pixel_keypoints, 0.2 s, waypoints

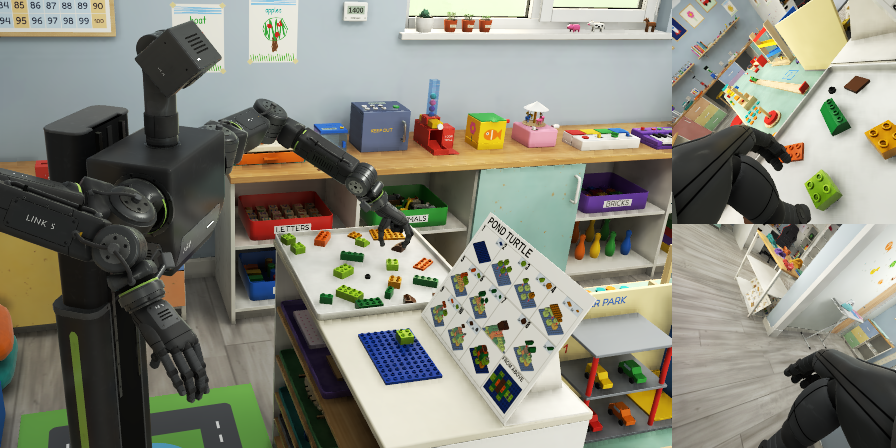R -228 219 1066, -6 92 40, 80 28 -52, 81, tips 13 -10 103, 18 89 104, 3 90 105, -11 90 102, -24 88 86. L 156 52 1994, -5 92 40, -100 -3 -5, 45, tips 13 -10 104, 20 -68 105, 6 -68 105, -8 -34 55, -18 -33 50. Base. Camera 910, 5 -92 -40

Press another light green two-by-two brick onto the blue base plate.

R340616500t500500500 L559473499542533499569534500t500500500i500499500m500500500r500500500l500500500 B500500500
